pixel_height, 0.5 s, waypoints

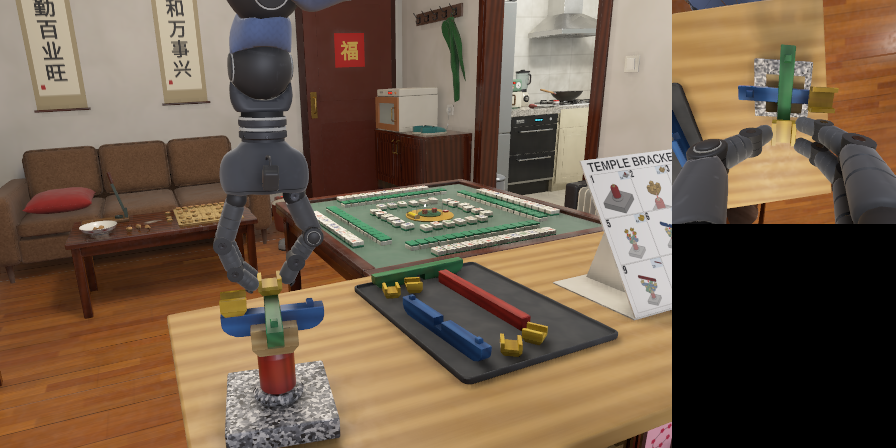R -101 243 635, -4 100 -1, -98 -4 -17, 27, tips 0 -26 176, 15 24 178, -15 24 178. Base. Camera 430, -1 27 96, 100 4 0

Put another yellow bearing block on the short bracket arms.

R267273183500499501486t500500500i500500500m500500500 B500500500
